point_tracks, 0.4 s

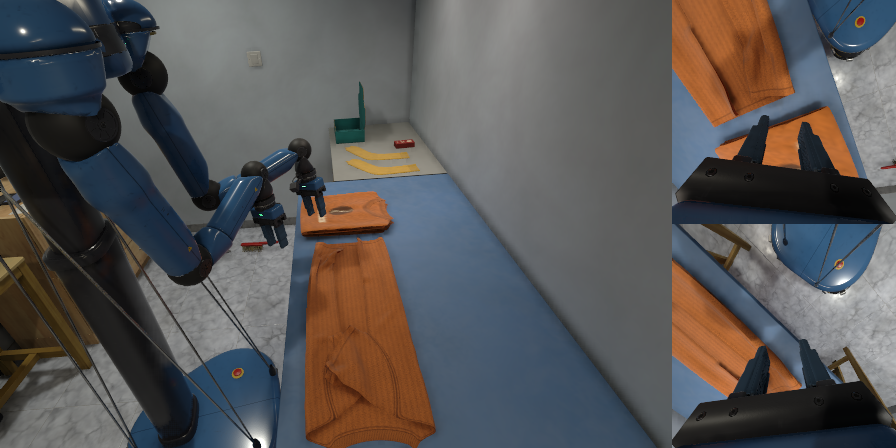R -180 56 1082, 22 88 43, -81 -9 59, 43. L -67 -42 1221, 22 87 43, -81 -9 59, 42. Base. Camera 1528, -6 -84 -54
0: (264.8, 206.2, 1.030)
1: (283.9, 242.3, 1.064)
2: (269.5, 239.9, 1.101)
10: (306.9, 179.0, 1.169)
11: (308.8, 210.4, 1.239)
12: (322.6, 211.7, 1.203)
base: (0.000, 0.000, 0.000)

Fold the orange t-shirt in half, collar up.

0: (264.8, 205.8, 1.033)
1: (283.9, 241.9, 1.066)
2: (269.5, 239.5, 1.103)
10: (306.9, 178.9, 1.171)
11: (308.8, 210.3, 1.241)
12: (322.5, 211.5, 1.205)
base: (0.004, 0.055, -0.120)
